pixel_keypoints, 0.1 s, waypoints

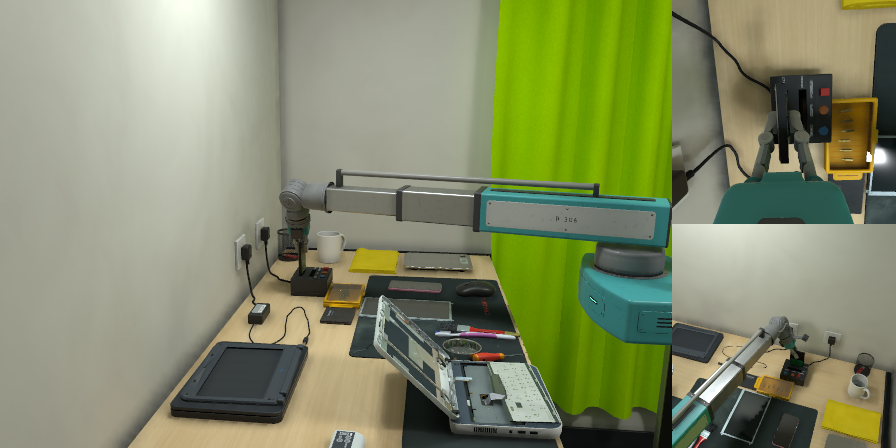R -98 69 1834, 6 75 65, 99 3 -12, 9. Camera 602, 0 -97 -22

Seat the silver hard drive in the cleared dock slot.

R461484499461531499468532500
